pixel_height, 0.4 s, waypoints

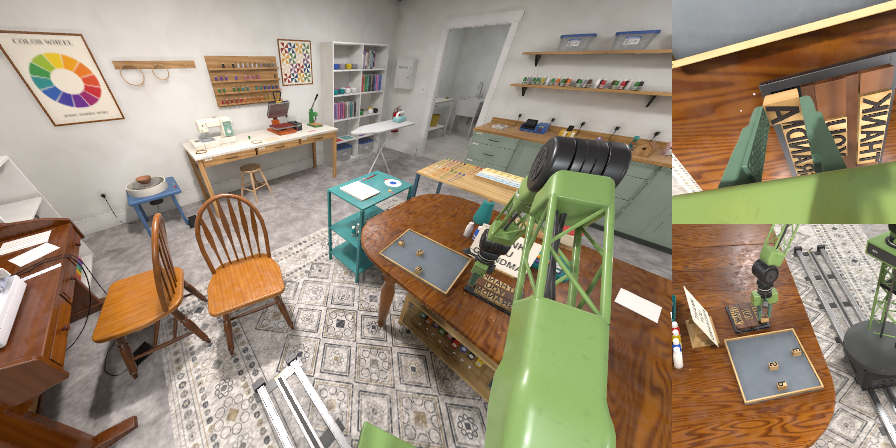R 632 824 678, 0 100 0, 70 0 72, 35. Base. Camera 879, 0 59 81, 100 0 0

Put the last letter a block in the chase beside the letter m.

R473282049500500500487 B500500500
